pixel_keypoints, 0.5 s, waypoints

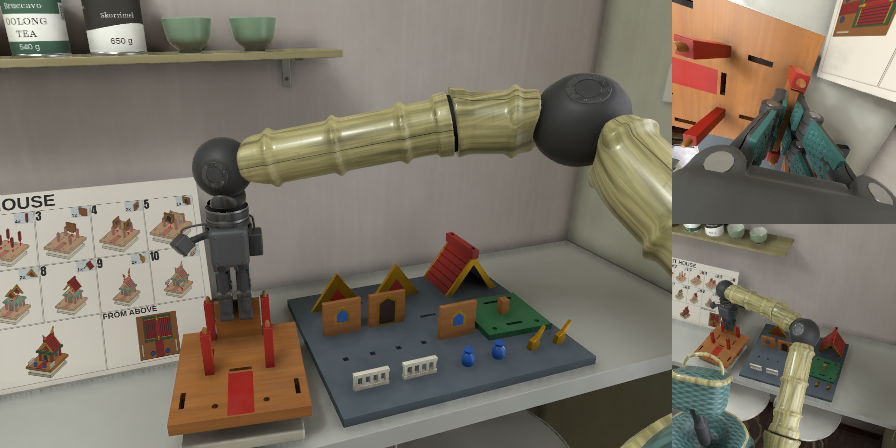R -161 134 803, 1 93 36, -18 -35 92, 7. Camera 535, -2 -93 -36

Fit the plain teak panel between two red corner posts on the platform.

R394520500400633490400612510
